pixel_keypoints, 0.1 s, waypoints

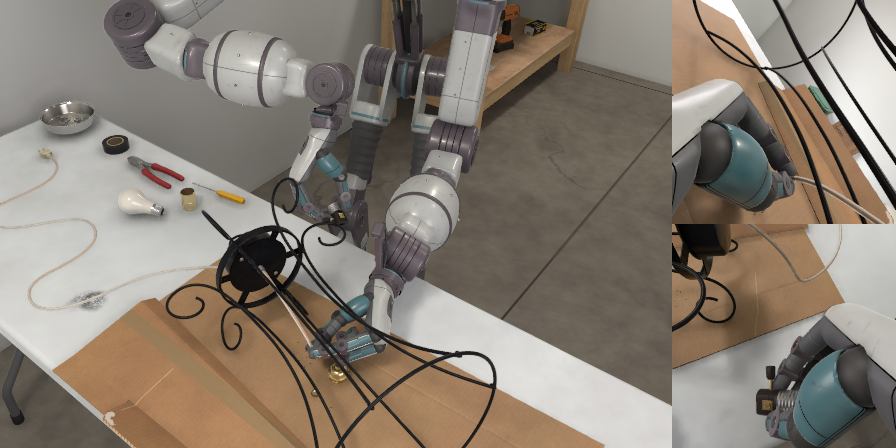R -3 -28 1362, 49 82 29, -87 48 11, 20, tips 22 37 153, 30 78 154, 6 78 154. L -31 211 1141, -90 42 -14, -41 -65 64, 0, tips 18 -52 153, 27 -65 155, 9 -55 79. Camera 1667, 0 -79 -61

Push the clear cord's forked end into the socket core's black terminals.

R468402499503473500492483499t503531488i499480493m500489496 L562655481496693481500707480t506477490i503522490m500500500
